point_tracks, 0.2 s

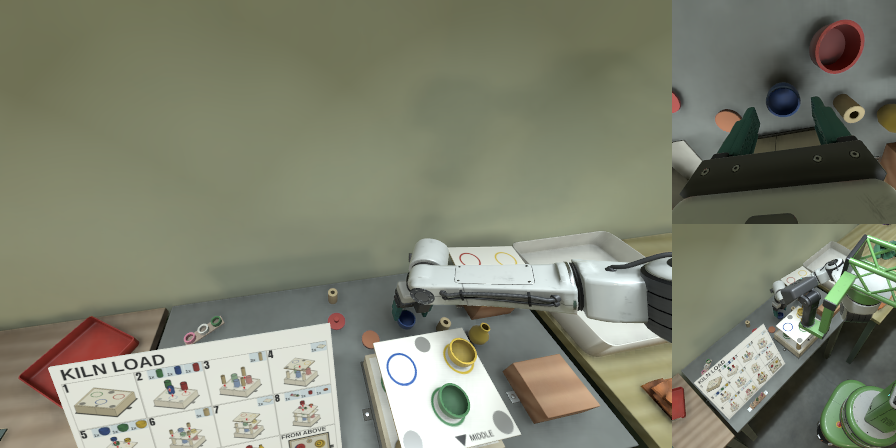R 205 246 696, 0 75 66, 99 -9 10, 71. Base. Camera 1475, 0 -75 -67
0: (418.1, 286.3, 0.616)
1: (392.9, 313.4, 0.691)
2: (424.1, 309.2, 0.700)
base: (0.000, 0.000, 0.000)

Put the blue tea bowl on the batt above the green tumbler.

0: (417.9, 286.5, 0.616)
1: (392.7, 313.5, 0.691)
2: (423.9, 309.2, 0.701)
